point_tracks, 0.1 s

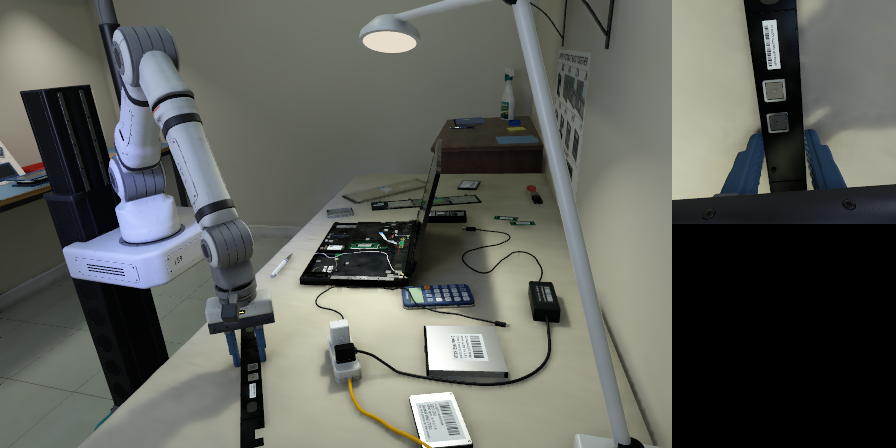R -157 240 808, 9 93 35, -98 16 -15, 35. Base. Camera 505, -9 -93 -35
0: (237.3, 297.6, 0.766)
1: (263.9, 352.1, 0.812)
2: (233.3, 358.3, 0.804)
base: (0.000, 0.000, 0.000)

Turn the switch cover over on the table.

0: (228.2, 302.4, 0.753)
1: (254.9, 356.5, 0.803)
2: (225.3, 364.9, 0.788)
